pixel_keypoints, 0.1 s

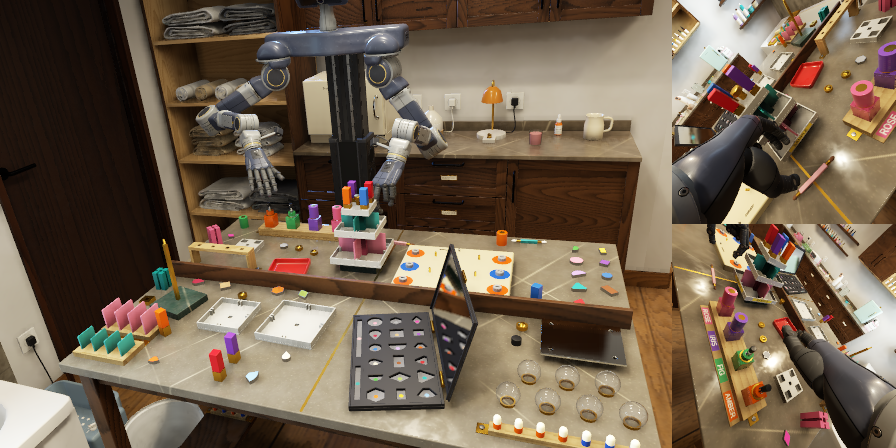R -232 -115 1780, 9 93 35, 33 31 -89, 29, tips 59 102 74, 27 142 99, 4 150 106, -17 138 104, -42 118 90. L 148 -56 1628, 11 92 38, 65 -36 67, 47, tips 15 -16 125, 24 -77 126, 6 -77 126, -10 -40 66, -22 -39 60. Base. Camera 752, -9 -91 -40

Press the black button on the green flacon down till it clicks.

R425395498429444500433450495t497502500i500502499m500504496r500506493l502503497 L544415500554465502540478498t500500500i500500500m500500500r500500500l500500499 B500500500
